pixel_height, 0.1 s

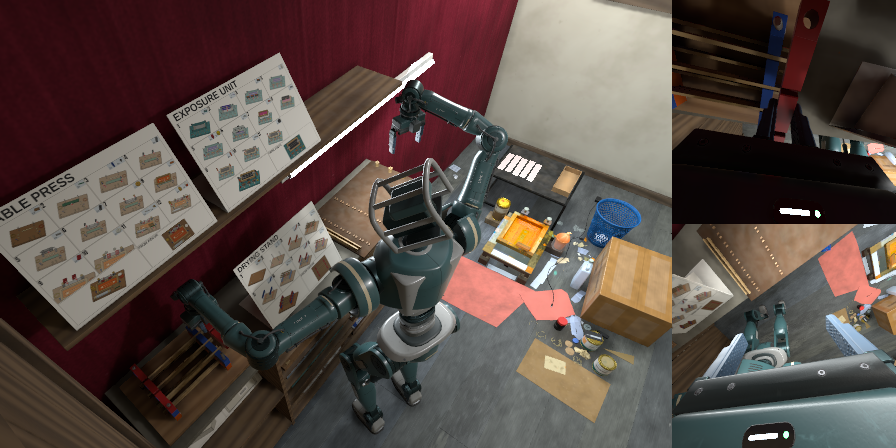R 240 932 1231, 0 100 0, 84 0 55, 110. L -447 1267 690, 1 100 0, 63 -1 77, 19. Base. Camera 1430, -1 74 67, 100 1 0

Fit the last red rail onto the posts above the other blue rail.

R404143498 L205326162500500500481
